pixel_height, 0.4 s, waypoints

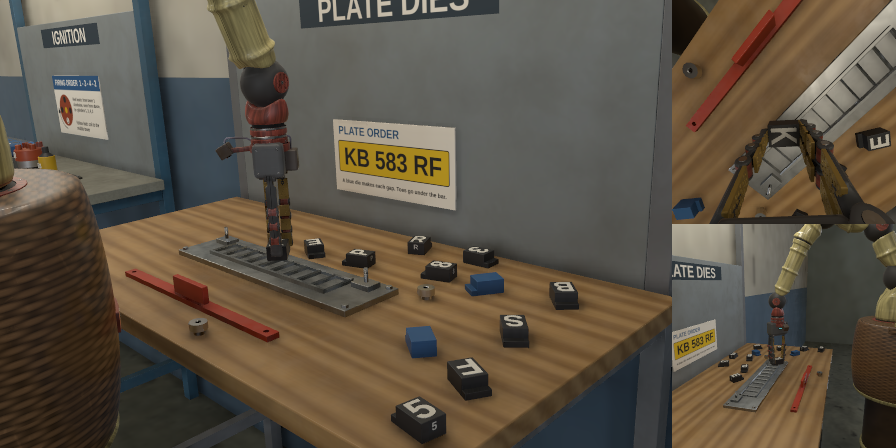R -124 346 1151, 0 100 -1, 3 1 100, 47. Base. Camera 440, -2 27 96, 100 6 0

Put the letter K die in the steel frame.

R244223094500553500490 B500500500
